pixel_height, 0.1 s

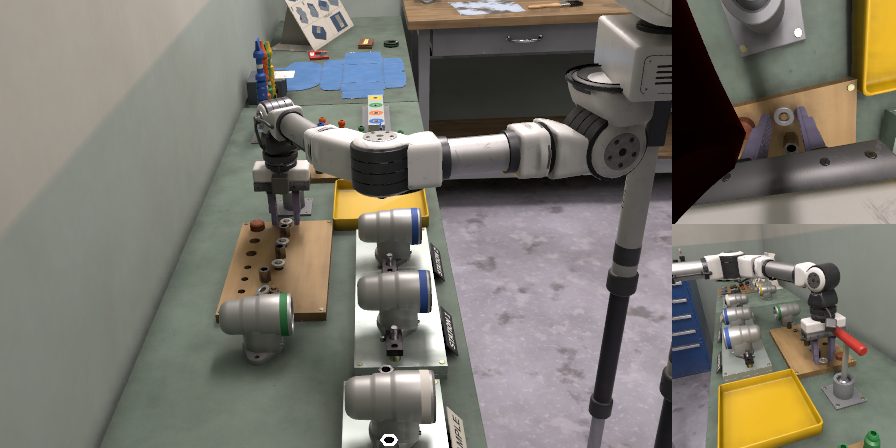R -138 708 1386, 0 100 2, 100 0 -4, 35. Base. Camera 746, -2 46 89, 100 5 0

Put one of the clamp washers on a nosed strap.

R285217038500500500465 B500500500
